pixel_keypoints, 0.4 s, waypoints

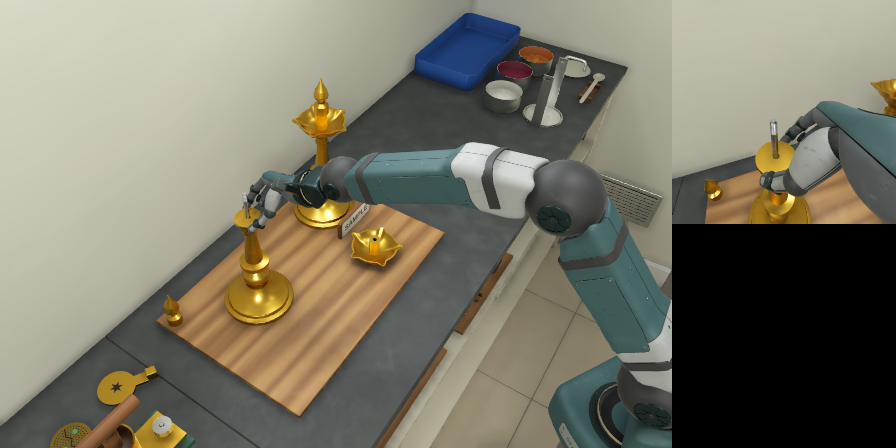R -161 -15 1132, -62 67 40, -28 -67 68, 30, tips 16 16 124, 15 78 125, 7 45 63. Base. Camera 1045, 0 -71 -71

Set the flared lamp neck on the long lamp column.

R464416501429497500424467505t500494500i500506500m500500500 B500500500
